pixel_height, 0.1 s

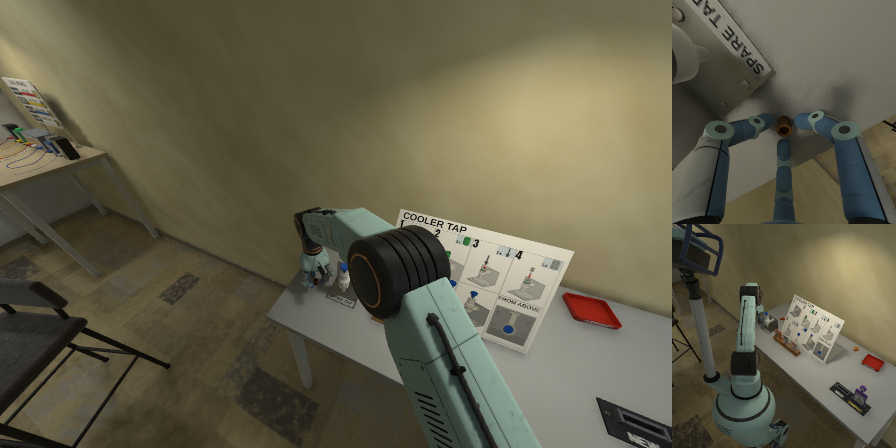R -70 639 463, 0 100 -1, -100 0 7, 30, tips 0 -23 146, 20 11 146, -20 11 146. Base. Camera 666, 0 65 76, 100 0 0

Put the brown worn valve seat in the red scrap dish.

R315278027500500500496t500504500i496498500m503498500 B500500500
